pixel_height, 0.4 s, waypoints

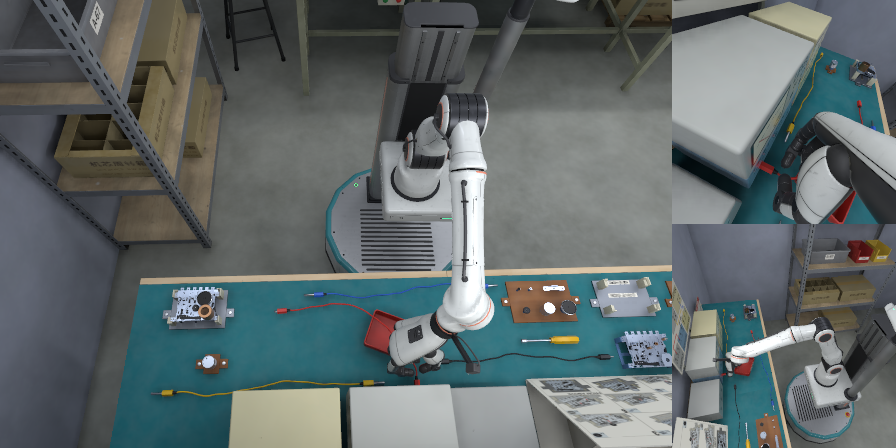R 220 1114 133, 25 93 -28, -97 24 -7, 2, tips 21 50 155, 26 82 158, 9 64 89, -15 61 79, -32 60 72. Base. Camera 1164, 1 90 44, 100 -1 0

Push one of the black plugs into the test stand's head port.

R416352073501500500509t502493500i499508499m500498514r500497511l502497507 B500500500
